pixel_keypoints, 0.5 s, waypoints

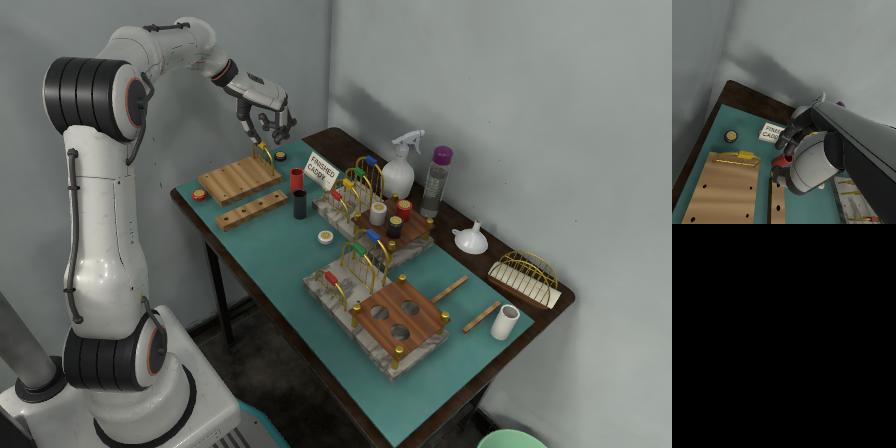R -176 -224 1150, -1 73 68, 95 -20 23, 29, tips 21 41 176, 34 92 178, 9 92 178, -14 57 94, -30 55 85. Base. Camera 808, 5 -73 -69

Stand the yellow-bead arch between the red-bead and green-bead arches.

R421301545417367540433358548t500500500i500500500r500500500l500500500 B500500500
